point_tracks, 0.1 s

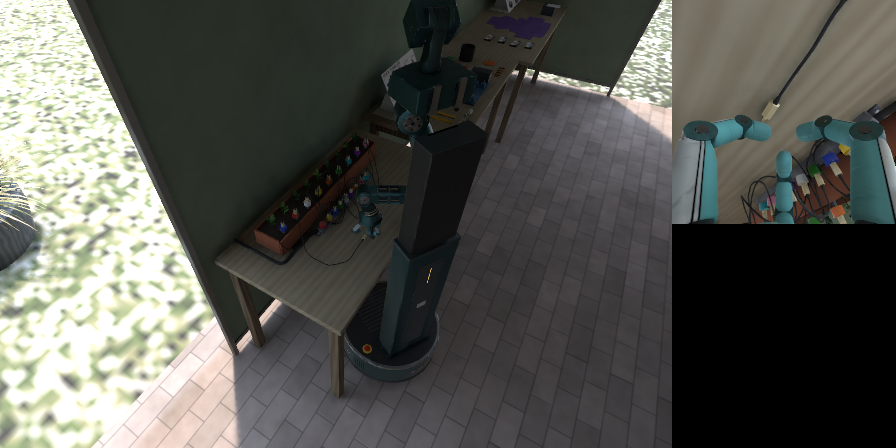R 119 26 1731, -23 45 86, -85 -53 5, 32, tips 0 -25 136, 21 12 136, -21 12 136. Base. Camera 2154, -1 -68 -73
0: (370.0, 216.2, 1.627)
1: (366.7, 231.9, 1.729)
2: (356.7, 225.8, 1.732)
3: (0.000, -0.025, 0.136)
4: (0.021, 0.012, 0.136)
5: (-0.021, 0.012, 0.136)
base: (0.000, 0.000, 0.000)

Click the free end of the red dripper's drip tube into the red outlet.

0: (367.6, 220.8, 1.644)
1: (367.2, 237.4, 1.742)
2: (356.8, 231.7, 1.750)
3: (0.000, -0.024, 0.136)
4: (0.022, 0.012, 0.136)
5: (-0.022, 0.012, 0.136)
